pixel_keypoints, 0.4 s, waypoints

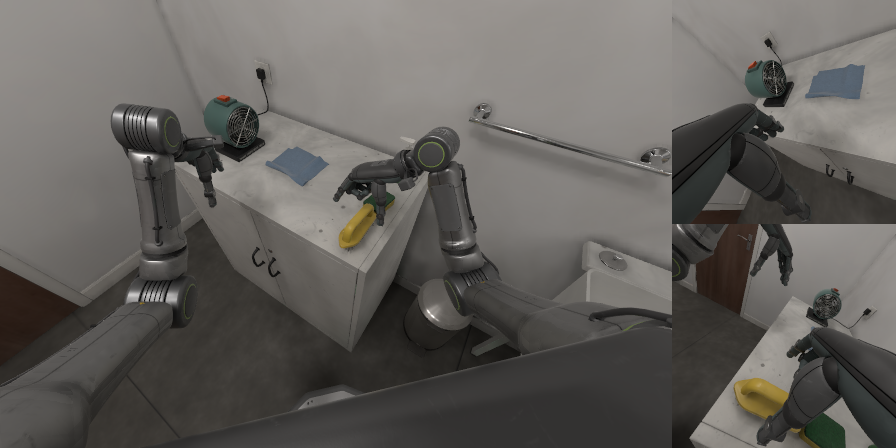R 59 -41 673, -17 70 69, -83 -48 28, 83, tips 18 -12 147, 19 124 148, 7 53 91, -12 48 82, -26 46 77. L -318 -107 665, 0 64 77, 20 75 -63, 114, tips 18 13 147, 25 -124 148, 5 -124 149, -15 -125 145, -33 -123 122. Camera 611, 0 -64 -77

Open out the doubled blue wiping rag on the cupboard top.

R531417504535486505505461503t500507501i499497501m500500497r500500496l500501494 L359377500
